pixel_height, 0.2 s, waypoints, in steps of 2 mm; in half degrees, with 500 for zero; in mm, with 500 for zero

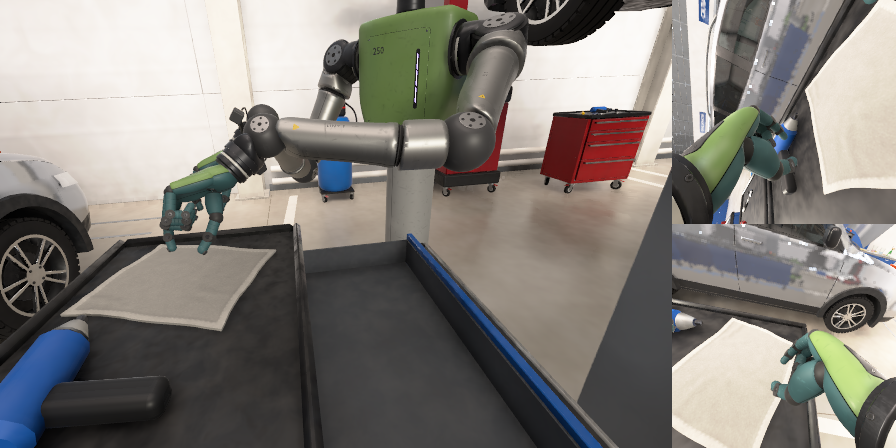R -288 221 635, -8 90 -42, -100 -5 8, 18, tips 15 23 124, 15 70 125, 6 44 74, -10 40 66, -21 39 60. L -251 220 442, -12 86 -50, 98 19 8, 19, tips 15 -23 124, 15 -71 126, 6 -43 74, -10 -40 66, -22 -39 60. Camera 1163, -2 40 92, 100 4 0

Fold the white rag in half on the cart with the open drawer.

R208212463502505497501t500500500i500500500m501500500r500500499l500500499 L162253463488518491500t500500500i500500500m500500500l500500500
